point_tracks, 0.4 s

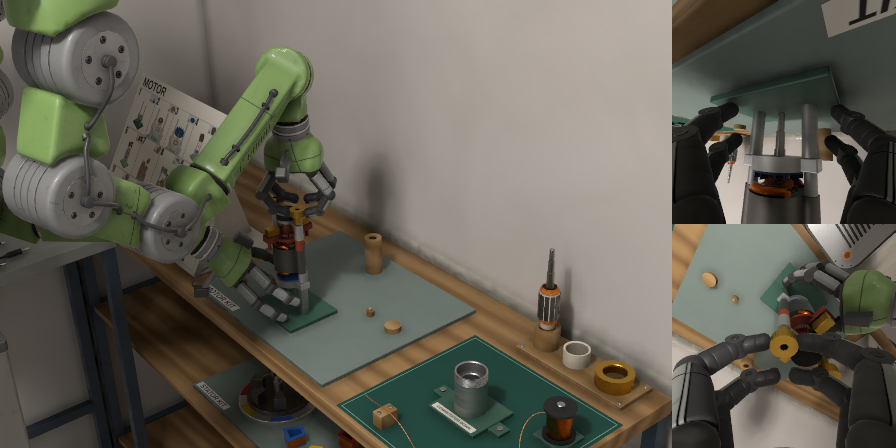R -59 -22 1618, 7 80 59, -99 -3 16, 20, tips 19 -18 131, 18 18 131, -18 12 129, -18 -12 129. L -88 119 1703, 78 51 37, -13 -43 89, 92, tips 19 54 147, 18 -54 147, -18 -54 147, -18 54 147. Base. Camera 927, -5 -89 -46
0: (292.0, 147.7, 1.547)
1: (310.8, 209.8, 1.615)
2: (287.2, 209.1, 1.621)
3: (0.019, -0.018, 0.131)
4: (0.018, 0.018, 0.131)
5: (-0.018, 0.012, 0.129)
6: (-0.018, -0.012, 0.129)
10: (227.8, 256.9, 1.660)
11: (281.5, 275.9, 1.753)
12: (287.2, 307.9, 1.654)
13: (0.019, 0.054, 0.147)
14: (0.018, -0.054, 0.147)
15: (-0.018, -0.054, 0.147)
16: (-0.018, 0.054, 0.147)
base: (0.000, 0.000, 0.000)

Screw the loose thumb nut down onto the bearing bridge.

0: (293.5, 147.8, 1.549)
1: (312.0, 214.4, 1.602)
2: (304.8, 208.8, 1.621)
3: (0.018, -0.015, 0.130)
4: (0.018, 0.011, 0.128)
10: (227.6, 263.8, 1.664)
11: (279.8, 279.9, 1.765)
12: (286.5, 317.4, 1.657)
13: (0.018, 0.053, 0.147)
14: (0.018, -0.066, 0.146)
